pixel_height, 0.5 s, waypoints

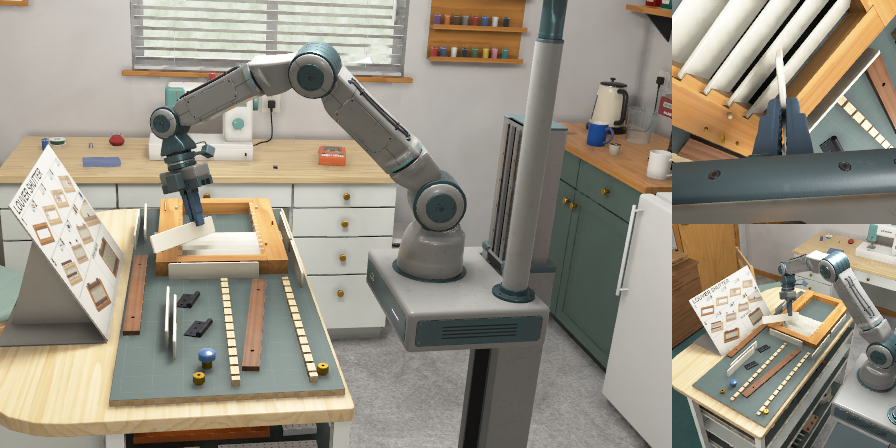R -276 597 1659, 29 94 -20, 80 -35 -49, 4. Base. Camera 708, 2 33 94, 100 -6 0

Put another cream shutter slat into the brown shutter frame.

R222203111475564480496 B500500500
